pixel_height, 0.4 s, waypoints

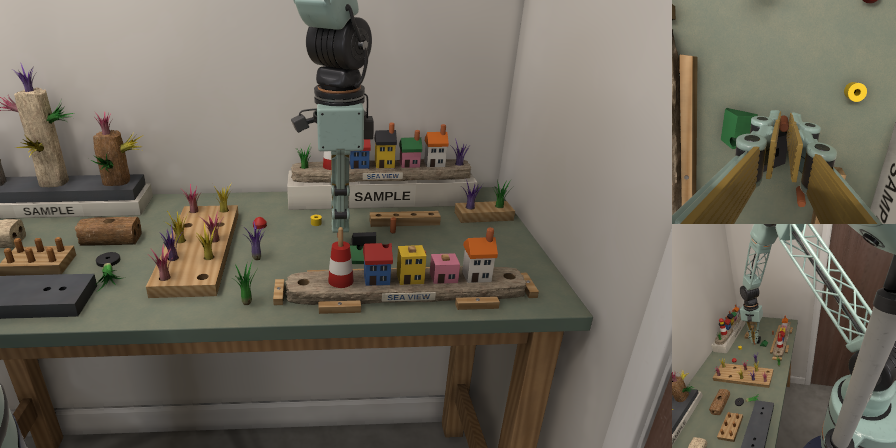R 6 489 958, 0 100 1, -3 -1 100, 10. Base. Camera 544, 0 46 89, 100 1 0

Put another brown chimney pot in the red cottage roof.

R350194125500499500490 B500500500
